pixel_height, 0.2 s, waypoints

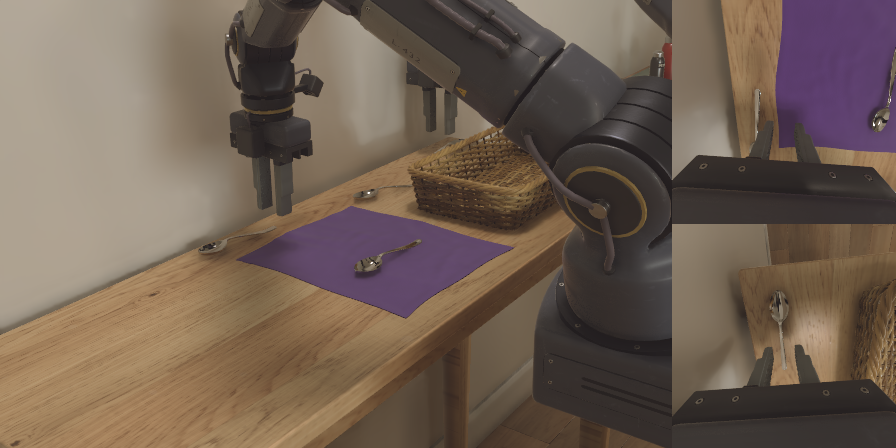R 165 397 1449, 0 100 0, 76 0 -64, 28. L -103 390 1073, -2 100 3, 72 3 -69, 28. Base. Camera 452, -2 37 93, 100 5 0

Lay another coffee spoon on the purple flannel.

R439125055 L243200061501502502500 B500500500
